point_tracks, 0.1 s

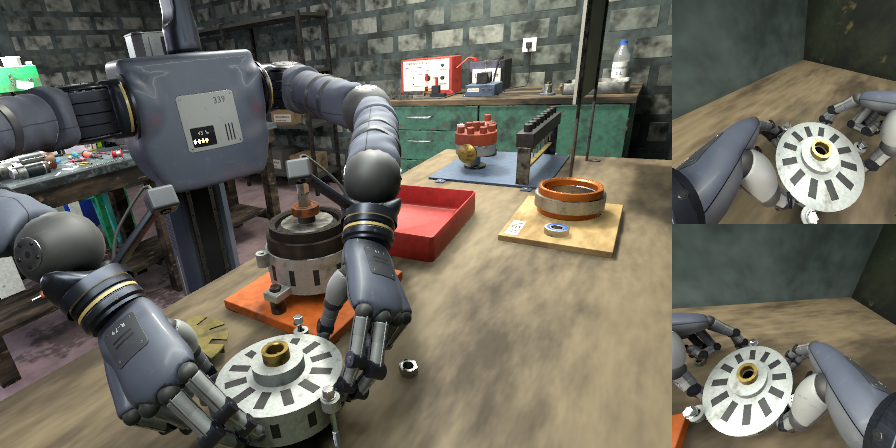R -98 172 411, 58 65 50, 40 30 -87, 71, tips -2 4 122, 23 95 125, 6 86 125, -10 41 59, -21 40 54. L -8 148 444, -42 90 13, -40 -31 86, 75, tips 1 0 122, 22 -95 125, 6 -86 125, -10 -41 62, -21 -40 56. Camera 345, -9 -92 -37
0: (134.6, 335.5, 0.352)
1: (226.6, 370.3, 0.450)
2: (244.7, 432.9, 0.372)
3: (-0.002, 0.004, 0.122)
4: (0.023, 0.095, 0.125)
5: (0.006, 0.086, 0.125)
6: (-0.010, 0.041, 0.059)
7: (-0.021, 0.040, 0.054)
10: (376.7, 262.2, 0.429)
11: (311.1, 338.0, 0.485)
12: (346.2, 392.3, 0.403)
13: (0.001, 0.000, 0.122)
14: (0.022, -0.095, 0.125)
15: (0.006, -0.086, 0.125)
16: (-0.010, -0.041, 0.062)
17: (-0.021, -0.040, 0.056)

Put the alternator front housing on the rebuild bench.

0: (145.7, 340.7, 0.359)
1: (236.1, 376.8, 0.451)
2: (252.5, 428.4, 0.386)
3: (0.015, 0.013, 0.125)
4: (0.023, 0.088, 0.126)
5: (0.006, 0.085, 0.125)
6: (-0.011, 0.042, 0.060)
10: (368.2, 272.0, 0.432)
11: (305.3, 350.0, 0.481)
12: (333.2, 396.7, 0.411)
13: (0.015, -0.011, 0.125)
14: (0.024, -0.087, 0.126)
15: (0.006, -0.085, 0.125)
16: (-0.010, -0.041, 0.063)
17: (-0.021, -0.040, 0.055)
